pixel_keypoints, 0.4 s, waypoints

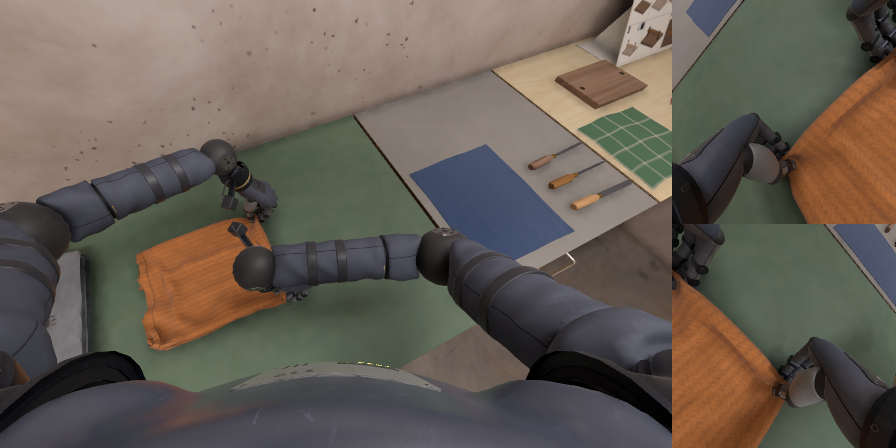R -127 150 661, -33 62 71, 74 -30 60, 4, tips 15 32 125, 20 52 126, 3 50 127, -13 48 122, -28 49 109. L -213 -13 755, -35 58 74, -90 0 -43, 2, tips 15 -33 125, 21 -51 126, 2 -50 127, -13 -47 122, -27 -49 110. Base. Head 0 60. Camera 1492, 0 -50 -87

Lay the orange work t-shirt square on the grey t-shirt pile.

R456546462442591470449585464t504537483i499480491m502489493r500500500l500500500 L425437469416484475422484471t504465484i499520491m503512493r500500500l500500500
